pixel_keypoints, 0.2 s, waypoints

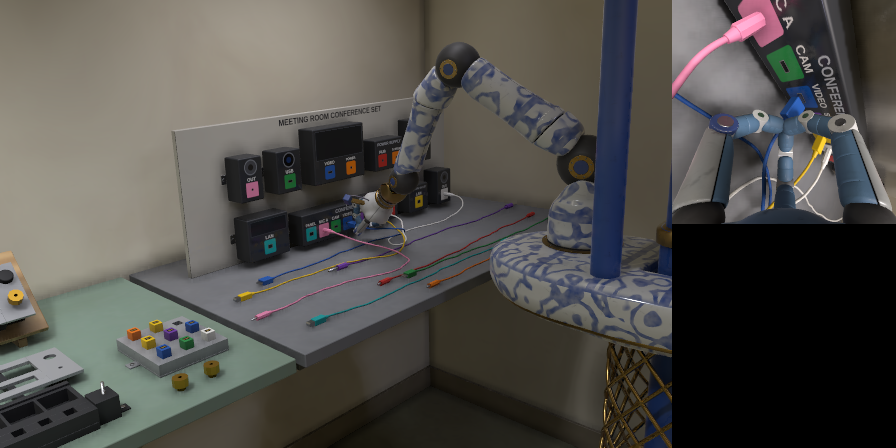R 64 5 1818, -41 45 79, 43 -67 61, 0, tips 0 -8 133, 5 3 131, -7 6 134. Base. Camera 526, -5 -96 -26

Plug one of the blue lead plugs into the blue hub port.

R540469501520503503521499500t500510493i490494492m514489487 B500500500
